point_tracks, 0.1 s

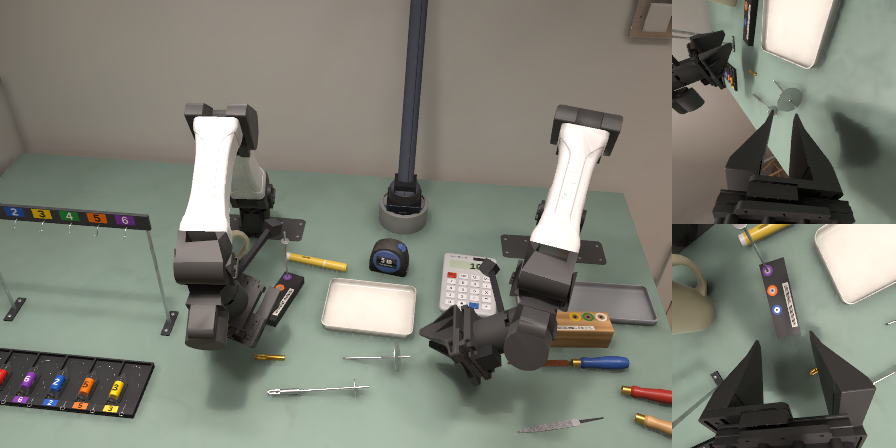R -129 123 1139, 19 44 88, 90 29 -34, 64. L 151 178 1066, -80 38 45, 57 70 42, 26. Camera 891, 0 -77 -64
0: (236.5, 268.6, 1.034)
1: (237.9, 287.5, 1.153)
2: (280.4, 303.5, 1.125)
10: (498.9, 310.8, 1.011)
11: (437.3, 344.4, 1.076)
12: (422.3, 326.0, 1.056)

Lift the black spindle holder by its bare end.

0: (238.2, 272.9, 1.037)
1: (237.9, 291.0, 1.156)
2: (281.7, 304.7, 1.131)
10: (498.8, 311.0, 1.011)
11: (437.2, 344.5, 1.075)
12: (422.2, 326.1, 1.056)
